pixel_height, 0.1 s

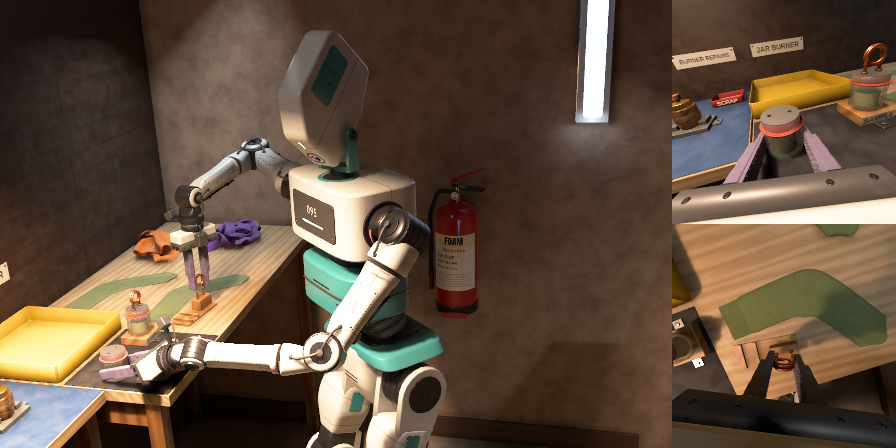R -440 845 2034, 0 100 0, 67 0 74, 35. L -588 899 1660, -86 31 40, 42 0 91, 60. Base. Camera 921, -2 32 95, 100 6 0

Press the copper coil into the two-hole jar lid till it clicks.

R196276102500500500486 L114366022500500500496 B500500500
